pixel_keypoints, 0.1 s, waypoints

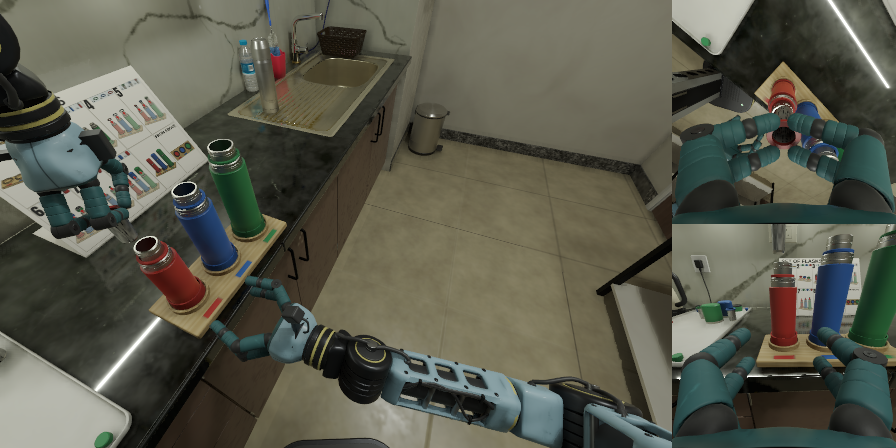R -160 141 454, -91 -30 27, 41 -67 62, 69, tips 19 -42 131, 19 43 132, -19 42 131, -19 -43 132. L -306 -6 376, -1 68 73, -35 -69 64, 5, tips 19 10 109, 19 -11 109, -19 -12 109, -19 12 109. Base. Camera 1367, 0 -68 -74

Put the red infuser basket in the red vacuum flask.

R467669500387659503418594497t500500500i500500500m500501500r500500500 L232381517294487510293502520t500497498i500505497m500504497r500495497 B500500500
